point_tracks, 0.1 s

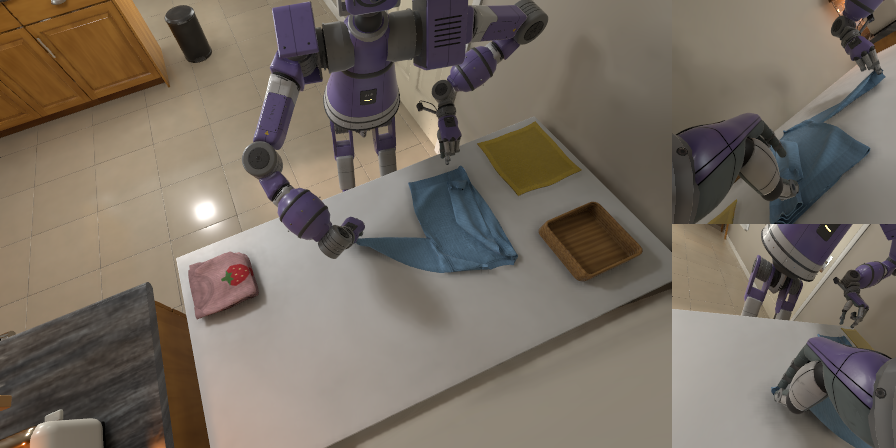R 47 49 1088, 8 47 88, 45 -80 39, 0, tips 16 40 123, 17 55 124, 7 45 63, -10 44 56. L 383 -232 1158, 13 82 55, -3 -55 83, 23, tips 15 -20 125, 15 -74 125, 7 -43 74, -10 -40 66. Base. Camera 1833, -9 -47 -88
0: (347.5, 220.6, 0.983)
1: (348.0, 240.4, 1.084)
2: (350.7, 235.4, 1.092)
3: (0.016, 0.040, 0.123)
4: (0.017, 0.055, 0.124)
5: (0.007, 0.045, 0.063)
6: (-0.010, 0.044, 0.056)
10: (446.1, 123.0, 1.092)
11: (442.2, 154.6, 1.176)
12: (446.0, 159.4, 1.140)
13: (0.015, -0.020, 0.125)
14: (0.015, -0.074, 0.125)
15: (0.007, -0.043, 0.074)
16: (-0.010, -0.040, 0.066)
base: (0.000, 0.000, 0.000)

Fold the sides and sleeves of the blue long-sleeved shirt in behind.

0: (347.9, 220.1, 0.983)
1: (348.0, 240.4, 1.084)
2: (350.6, 235.4, 1.092)
3: (0.020, 0.072, 0.105)
4: (0.023, 0.024, 0.106)
6: (-0.010, 0.044, 0.055)
10: (447.2, 125.0, 1.088)
11: (442.8, 156.6, 1.172)
12: (446.4, 161.5, 1.135)
14: (0.015, -0.075, 0.125)
16: (-0.010, -0.040, 0.065)
